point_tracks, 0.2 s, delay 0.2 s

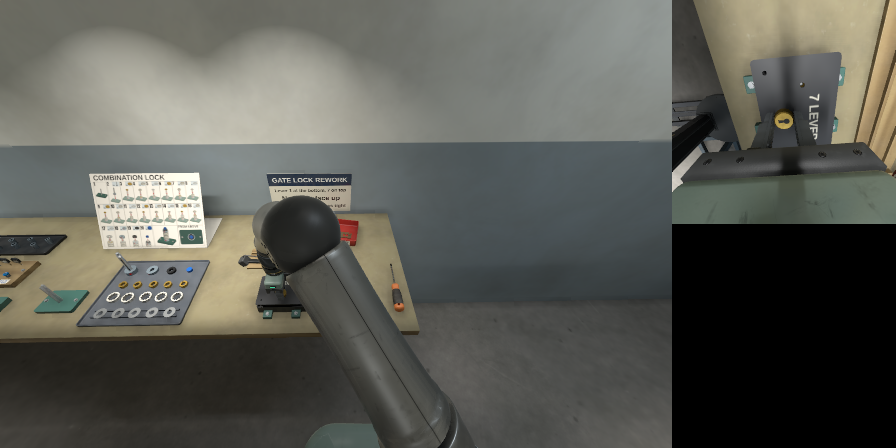R -175 217 802, 0 76 65, -2 -65 76, 27. Camera 750, 0 -76 -65
0: (274.5, 266.8, 0.723)
1: (279.3, 297.4, 0.784)
2: (281.4, 284.6, 0.819)

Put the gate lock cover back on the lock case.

0: (274.7, 267.9, 0.726)
1: (280.1, 294.5, 0.797)
2: (281.0, 289.0, 0.812)
